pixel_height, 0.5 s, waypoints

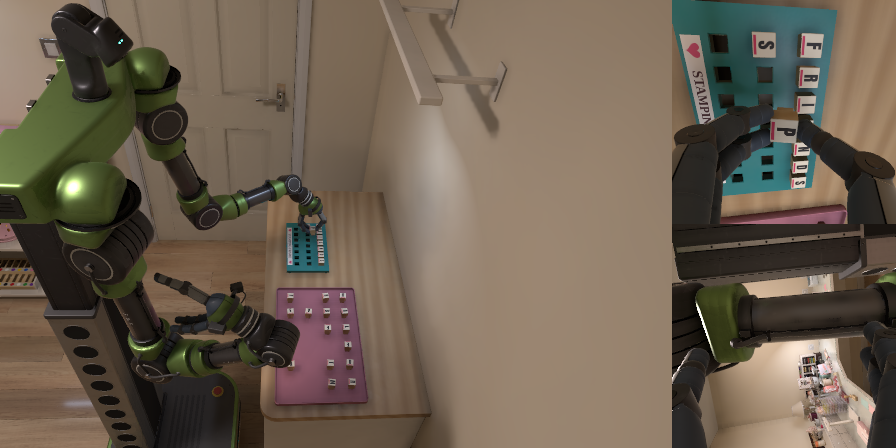R -257 829 602, -97 11 22, 10 99 -3, 126, tips 0 -75 146, 12 74 147, -12 74 147. L 35 1323 1352, 13 99 3, 99 -13 1, 17, tips 0 17 145, 12 -17 146, -12 -16 146. Base. Camera 1410, 7 69 72, 100 -10 0

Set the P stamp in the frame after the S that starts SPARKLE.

R170302582500500500500 L307226057497493518485t500488496i500509497m500510497 B500500500
